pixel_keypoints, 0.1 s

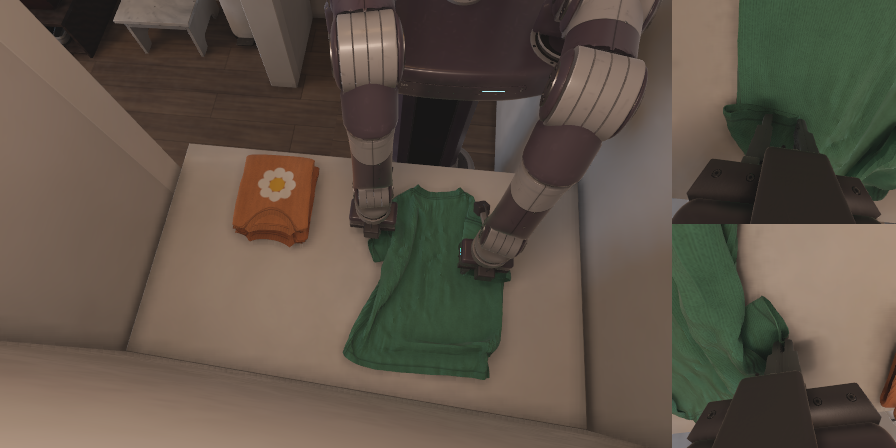R 87 14 949, 9 34 93, -99 -10 14, 4. L 299 96 894, 9 35 93, -99 -10 14, 33. Base. Camera 916, -9 -34 -94

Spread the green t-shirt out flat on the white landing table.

R537479502542508503534507502 L650541500624562500648566500 B500500500
